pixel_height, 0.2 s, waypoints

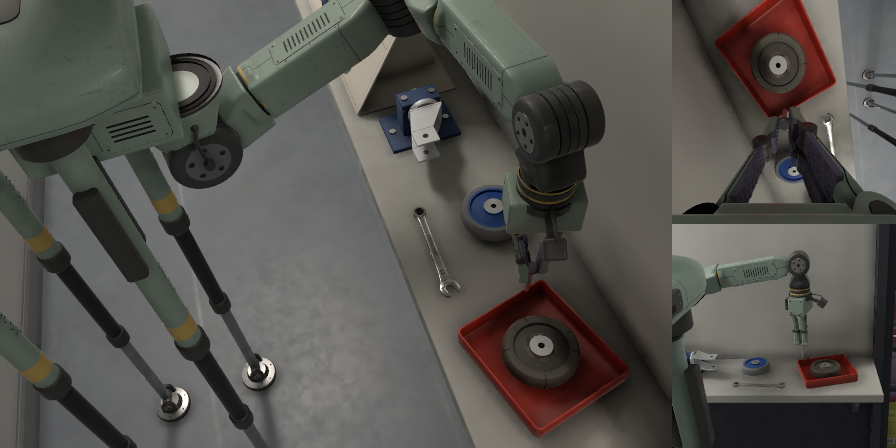R 154 735 489, 0 100 0, -100 0 4, 12. Camera 863, -11 78 61, 99 13 0

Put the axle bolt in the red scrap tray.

R545294131499504499494
